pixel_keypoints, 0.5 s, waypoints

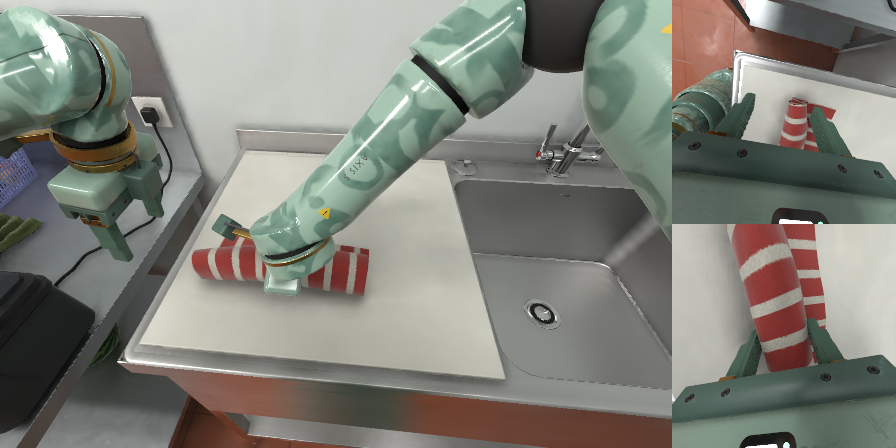R -93 68 514, -23 25 94, 9 -96 28, 56. L -269 7 408, -18 67 72, 11 -72 69, 70. Base. Head -10 46. Camera 480, 0 -70 -72

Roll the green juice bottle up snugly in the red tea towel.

R459481584441578477450531535 L270398499 E501500
